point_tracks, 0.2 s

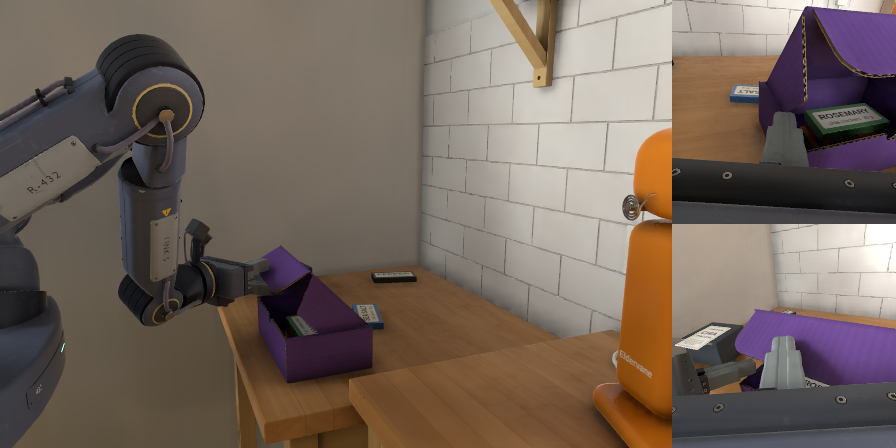R -134 74 890, 58 -12 81, 81 10 -57, 0. L -137 133 1014, 99 15 2, -1 19 -98, 0. Base. Camera 403, -1 -98 -19
0: (206.9, 278.7, 0.793)
1: (255.7, 263.5, 0.895)
2: (263.9, 265.2, 0.884)
10: (209.2, 280.0, 1.012)
11: (267.1, 290.0, 1.004)
12: (268.5, 286.9, 1.024)
base: (0.000, 0.000, 0.000)

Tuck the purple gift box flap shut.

0: (211.7, 286.1, 0.796)
1: (259.3, 270.1, 0.899)
2: (267.6, 271.8, 0.888)
10: (209.2, 281.1, 1.012)
11: (266.9, 292.1, 1.004)
12: (268.3, 289.0, 1.024)
